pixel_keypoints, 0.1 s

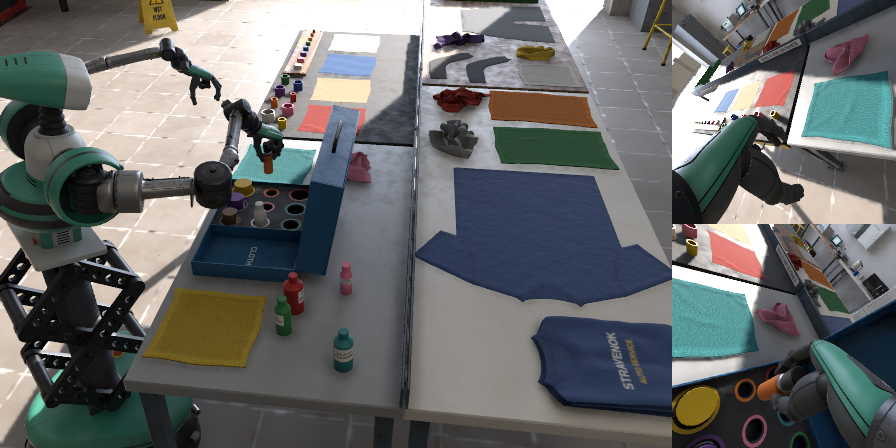R -215 -216 2043, -1 81 59, 79 -35 50, 22, tips 14 26 124, 24 63 126, 6 62 125, -10 43 56, -22 42 51. L -459 -441 2268, 0 82 58, -86 30 -42, 66, tips 15 -6 125, 23 -88 126, 6 -87 126, -10 -40 66, -22 -39 59. Base. Camera 2002, 0 -81 -58

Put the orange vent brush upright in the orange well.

R432358516430408518437404514t502516496i498490497m500494498r500500500l500500500 L366264500357317499382308501t500500500i500500500m500500500r500500500l500500500 B500500500
